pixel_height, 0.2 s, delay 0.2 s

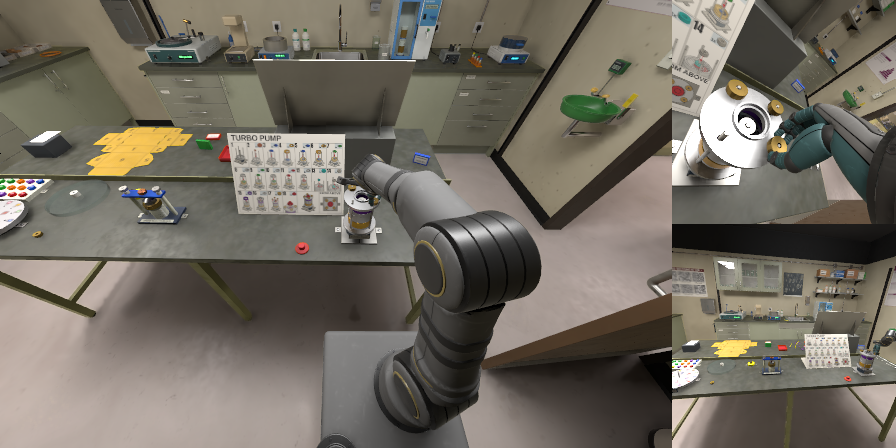R 119 489 509, 1 100 3, 51 -3 86, 20, tips 12 24 104, 21 56 105, 4 57 105. Base. Head 0 50. Camera 688, 0 77 64, 100 0 0

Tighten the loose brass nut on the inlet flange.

R373199199500617497485t501514496i498492498m500491497 B500500500
